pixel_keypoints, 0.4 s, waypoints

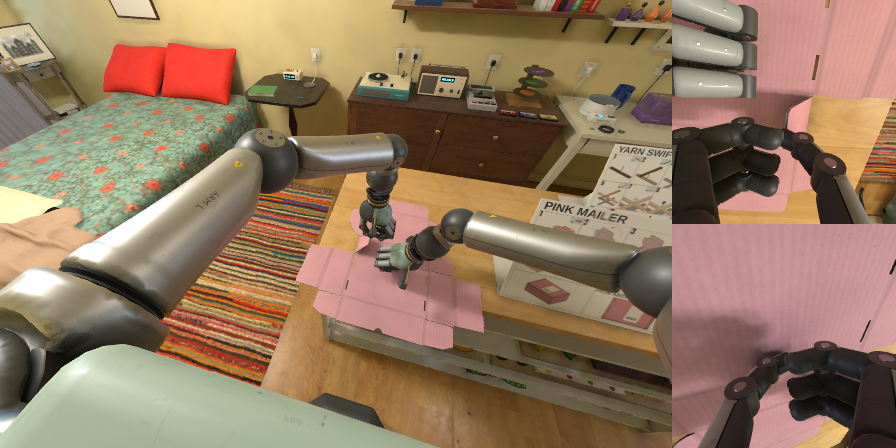R 171 135 793, -25 40 88, -94 -33 -11, 0, tips 0 1 145, 23 11 108, 0 11 108, -23 11 108. L 113 33 794, 0 64 77, -96 -20 17, 0, tips 0 0 145, 23 -11 108, 0 -12 108, -23 -11 108. Base. Head 15 49. Camera 1528, 0 -65 -76

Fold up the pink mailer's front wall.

R572549507557566507549562506t500482507i500500500m500500500r500500500 L515474450510513457516516456t500499500i500500500m500500500r500500500 B500500500
